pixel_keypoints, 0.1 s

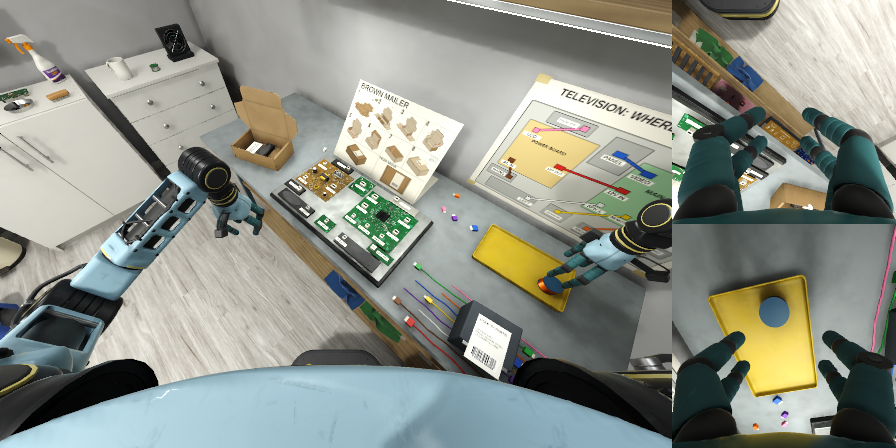R 607 115 584, -2 56 83, -81 48 -34, 80, tips 18 -48 131, 19 48 131, -19 48 131, -19 -48 131. L -246 4 616, 0 48 88, -100 0 0, 37, tips 18 27 131, 19 -27 131, -19 -27 131, -19 27 131. Base. Head 0 56. Camera 668, 0 -56 -83

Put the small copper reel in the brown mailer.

R796539485752554488736589487t500500500i500500500m500500500r500500500 L392464500400501500420501500t500501499i500499500m500500500r500500500 B500500500 E499500
